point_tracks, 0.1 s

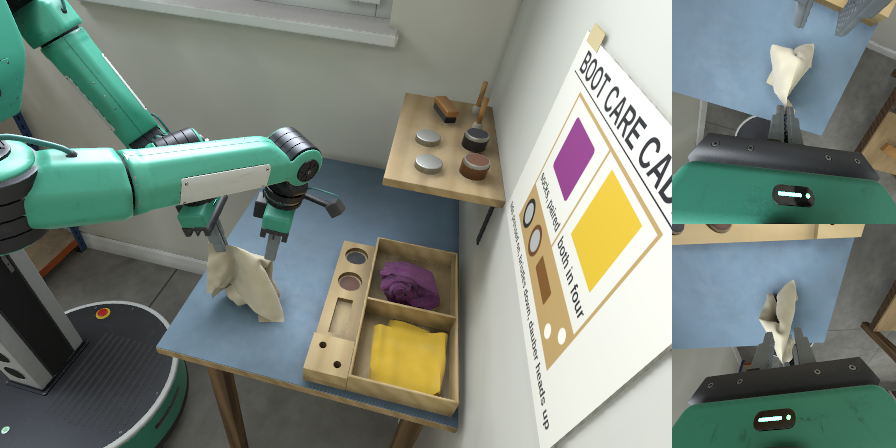R -121 44 754, -26 72 65, -8 65 -76, 30. L -230 40 786, 12 75 65, -8 66 -74, 2. Base. Camera 731, 7 -74 -66
0: (282.5, 198.1, 0.677)
1: (274.4, 237.0, 0.773)
2: (269.2, 255.2, 0.735)
10: (198.5, 195.5, 0.707)
11: (217.7, 247.2, 0.777)
12: (221.1, 239.3, 0.794)
base: (0.000, 0.000, 0.000)

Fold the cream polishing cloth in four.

0: (281.1, 204.0, 0.645)
1: (275.1, 244.2, 0.742)
2: (269.9, 263.6, 0.704)
10: (198.4, 195.5, 0.707)
11: (217.9, 246.8, 0.778)
12: (220.9, 239.7, 0.793)
